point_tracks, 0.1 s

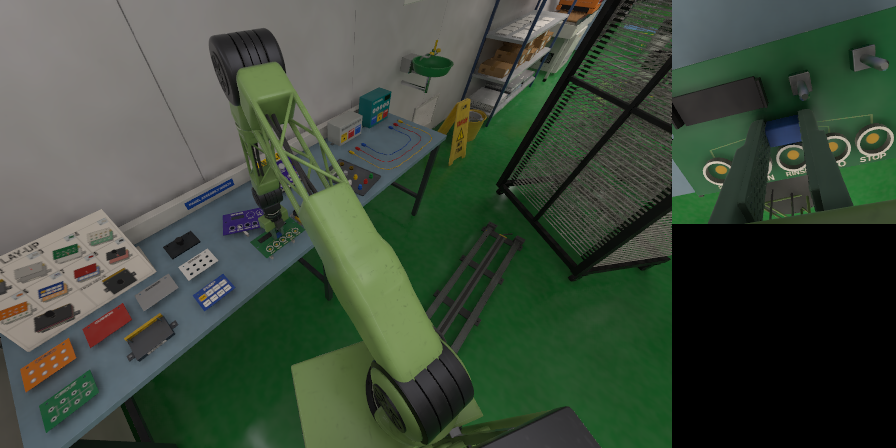R -249 51 1123, 0 65 76, 69 -54 47, 25. Base. Camera 934, 0 -66 -75
0: (272.4, 216.0, 1.032)
1: (273.2, 237.8, 1.112)
2: (281.5, 231.9, 1.133)
base: (0.000, 0.000, 0.000)

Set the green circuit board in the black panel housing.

0: (280.6, 209.0, 1.044)
1: (281.3, 230.3, 1.126)
2: (288.3, 225.8, 1.143)
